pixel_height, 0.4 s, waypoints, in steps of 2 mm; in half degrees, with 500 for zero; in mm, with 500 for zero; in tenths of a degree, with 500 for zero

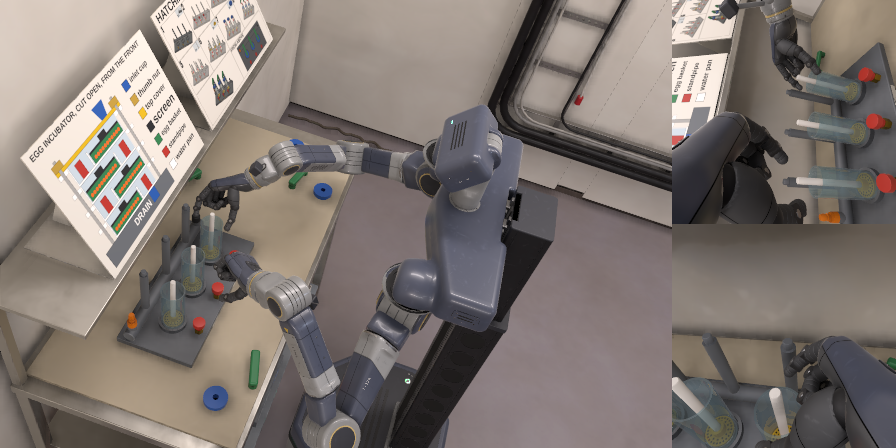R -81 1320 1126, -25 77 -59, -91 2 41, 48, tips 15 4 125, 15 90 125, 7 43 74, -9 40 65, -22 39 59. L -31 1231 869, -58 81 5, 17 18 -97, 25, tips 14 -19 124, 15 -75 126, 7 -44 74, -10 -40 66, -21 -39 60. Base. Camera 2344, 13 75 65, 99 -17 0

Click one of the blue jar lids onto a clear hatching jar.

R238199515511482502499t500500500i500500500m500500500r499500501l500500500 L223284556500500500499t500500500i500500500m500500500l500500500 B500500500
